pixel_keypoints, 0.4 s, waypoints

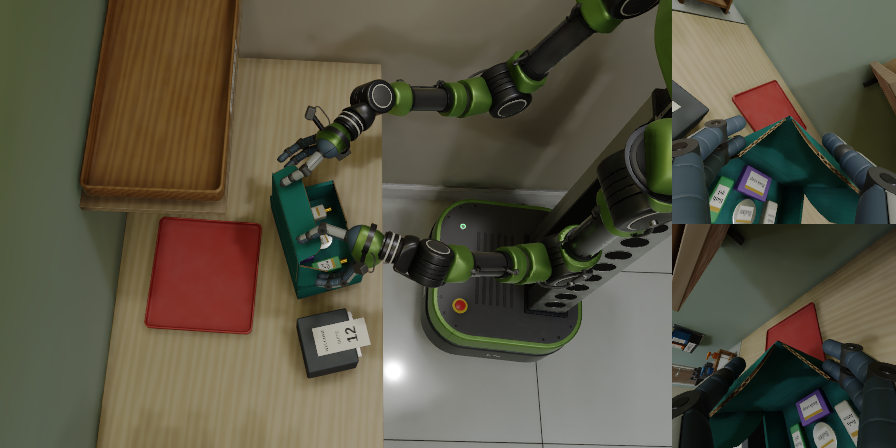R -103 -112 1548, -82 52 25, -4 -48 87, 80, tips 0 -49 146, 12 48 147, -12 48 147. L -45 71 1481, -90 25 35, -38 -84 -39, 80, tips 0 49 145, 12 -47 146, -12 -48 147. Base. Camera 2468, 6 -36 -93

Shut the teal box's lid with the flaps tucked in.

R499388505453448506453420502t500500500i500500500m500494500 L528520513465513513483569512t500500500i500500500m500505500 B500500500
